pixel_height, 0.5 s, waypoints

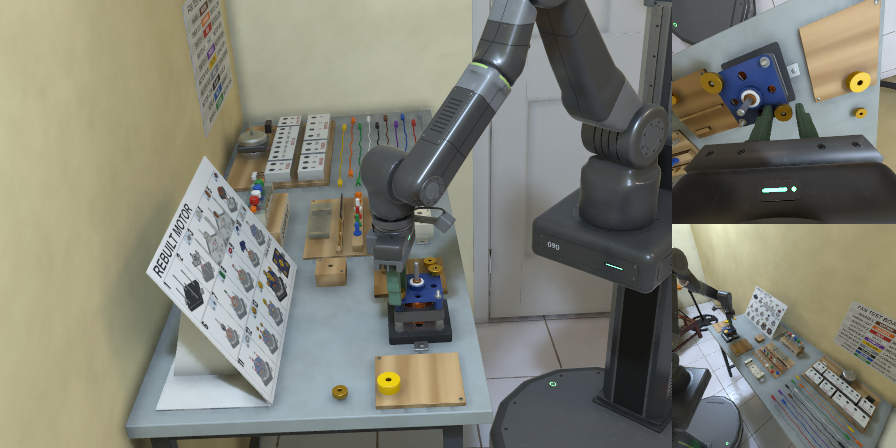R 40 728 1092, 0 100 0, -28 0 -96, 32. Base. Camera 826, -4 47 88, 100 9 0

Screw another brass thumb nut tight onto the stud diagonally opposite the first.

R397290099500421500478 B500500500
